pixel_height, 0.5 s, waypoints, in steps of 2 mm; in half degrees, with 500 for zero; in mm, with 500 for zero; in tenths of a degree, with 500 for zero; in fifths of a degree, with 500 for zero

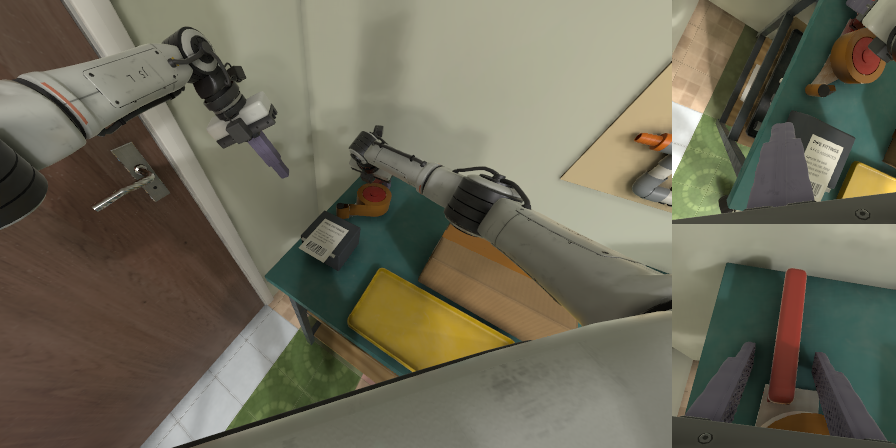R 152 517 623, 32 82 47, 83 0 -55, 60. L -130 339 453, 39 92 8, 92 -40 3, 0. Base. Head -14 50. Camera 1337, 0 77 64, 100 0 0

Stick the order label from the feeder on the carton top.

R382163450500500500500 L282170499500500500501 B500500500
